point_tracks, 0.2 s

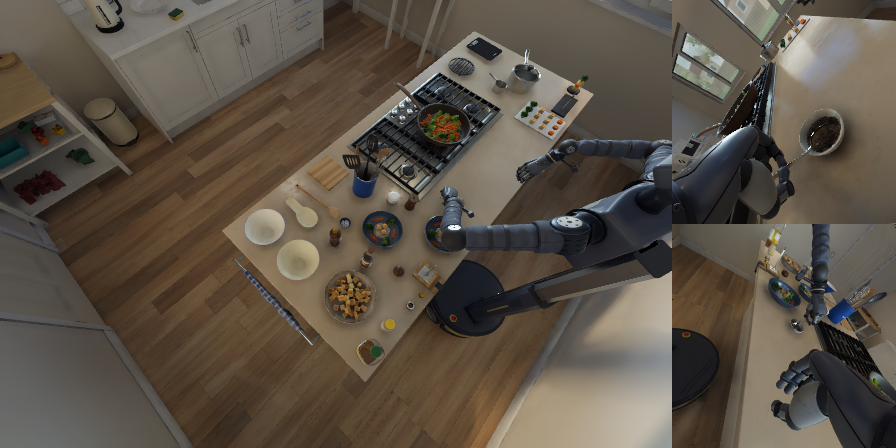R 975 -229 1448, -4 42 91, -94 28 -17, 16, tips 15 32 124, 21 63 126, 4 63 126, -13 63 121, -28 65 109. L 573 -128 1481, -13 19 97, -50 84 -23, 0, tips 19 -40 106, 19 -51 107, 6 -45 62, -10 -43 56, -22 -42 51. Base. Camera 2210, 3 -42 -91
0: (539.7, 164.6, 1.339)
1: (526.4, 177.8, 1.451)
2: (520.6, 179.6, 1.445)
3: (0.015, 0.032, 0.124)
4: (0.021, 0.063, 0.126)
5: (0.004, 0.063, 0.126)
6: (-0.013, 0.063, 0.121)
7: (-0.028, 0.065, 0.109)
10: (455.8, 192.1, 1.364)
11: (442.6, 200.4, 1.479)
12: (444.2, 197.3, 1.483)
13: (0.019, -0.040, 0.106)
14: (0.019, -0.051, 0.107)
15: (0.006, -0.045, 0.062)
16: (-0.010, -0.043, 0.056)
17: (-0.022, -0.042, 0.051)
base: (0.000, 0.000, 0.000)

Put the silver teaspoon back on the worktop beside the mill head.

4: (0.020, 0.063, 0.126)
5: (0.004, 0.062, 0.125)
10: (455.9, 190.8, 1.367)
11: (442.5, 201.4, 1.477)
12: (443.9, 198.4, 1.484)
13: (0.020, -0.054, 0.097)
14: (0.024, -0.035, 0.094)
17: (-0.021, -0.041, 0.052)
